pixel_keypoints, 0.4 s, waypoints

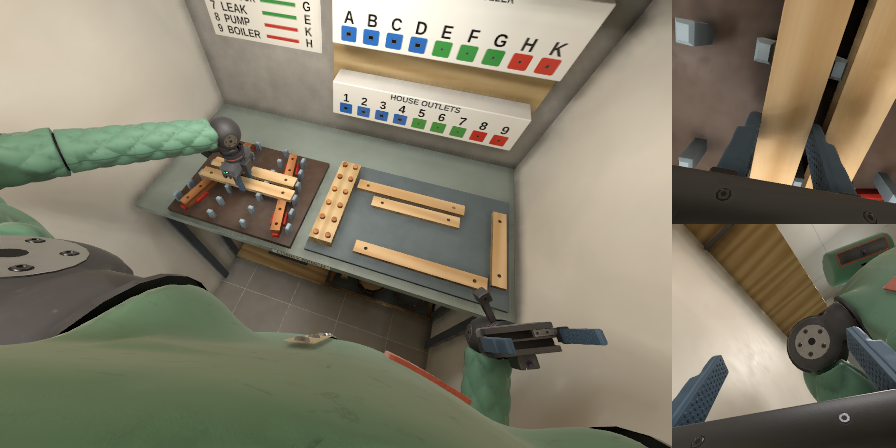R 304 167 381, -10 -37 -92, -99 13 6, 110. L -312 -145 929, 0 52 85, 32 -81 49, 41. Base. Camera 1631, 0 -52 -85

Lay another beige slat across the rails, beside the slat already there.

R670670500 L398398500415425504404449496 B500500500
